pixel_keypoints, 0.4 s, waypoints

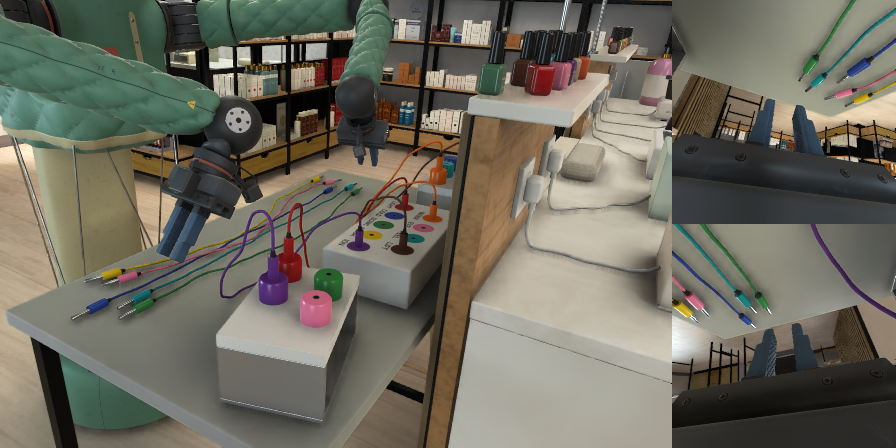R -238 38 731, -39 91 -16, 81 26 -53, 21. L 77 -156 1217, 17 52 84, -94 -16 29, 24. Camera 425, 4 -92 -39

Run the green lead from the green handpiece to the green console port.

R352484545300578512319591516 L502396525509427529525432526
